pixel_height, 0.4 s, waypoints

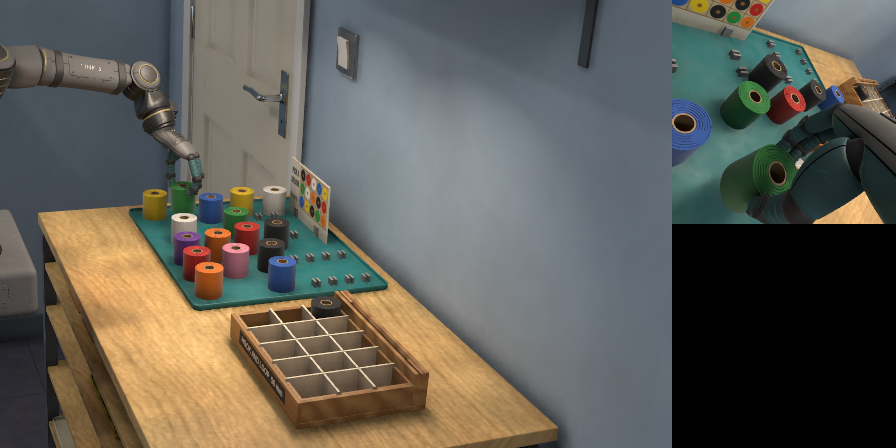R -248 709 2049, 0 100 0, 80 0 -60, 42, tips 13 12 104, 18 67 105, 3 66 105. Base. Camera 803, 2 35 94, 100 -7 0

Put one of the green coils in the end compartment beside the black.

R200178138500499500486t501517497i499488498m501493499
